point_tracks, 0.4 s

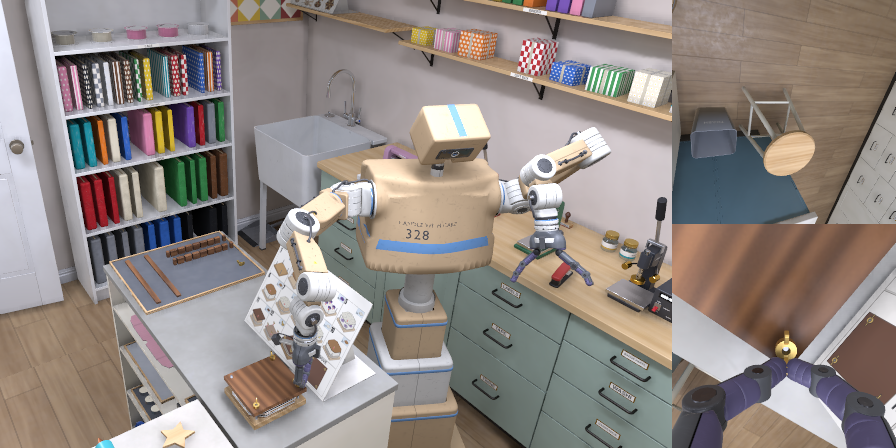R -86 412 1513, -7 86 51, 31 -47 82, 0, tips 0 -5 146, 0 8 146. L 564 162 1525, 9 99 8, 75 -1 -67, 126, tips 0 101 127, 0 -100 130. Base. Camera 2031, 5 -88 -48
0: (303.7, 346.3, 1.451)
1: (300.6, 383.2, 1.505)
2: (303.3, 377.9, 1.521)
3: (0.000, -0.005, 0.146)
4: (0.000, 0.008, 0.146)
10: (546.3, 239.4, 1.515)
11: (577.3, 286.2, 1.476)
12: (522.2, 282.8, 1.574)
13: (0.000, 0.101, 0.127)
14: (0.000, -0.100, 0.130)
base: (0.000, 0.000, 0.000)

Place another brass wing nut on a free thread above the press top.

0: (298.4, 348.6, 1.445)
1: (294.8, 383.9, 1.503)
2: (302.2, 382.2, 1.509)
3: (0.000, 0.010, 0.137)
4: (0.000, -0.016, 0.132)
10: (546.1, 239.3, 1.515)
11: (577.2, 286.1, 1.476)
12: (522.1, 282.8, 1.574)
13: (0.000, 0.101, 0.126)
14: (0.000, -0.102, 0.129)
